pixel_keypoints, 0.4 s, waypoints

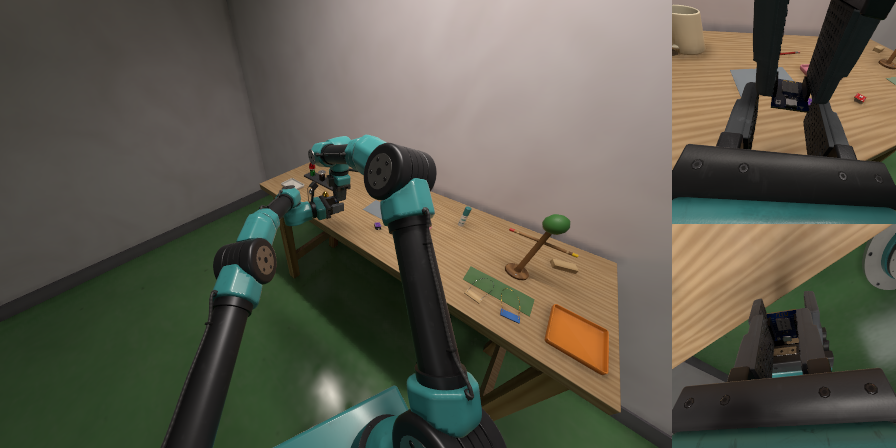R 14 -116 905, 1 76 65, 37 60 -71, 25. L 10 -85 930, 93 -25 27, 36 60 -71, 44. Camera 660, 0 -76 -65

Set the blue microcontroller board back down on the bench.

R515415500513454490515458509 L474478500504474500499462500
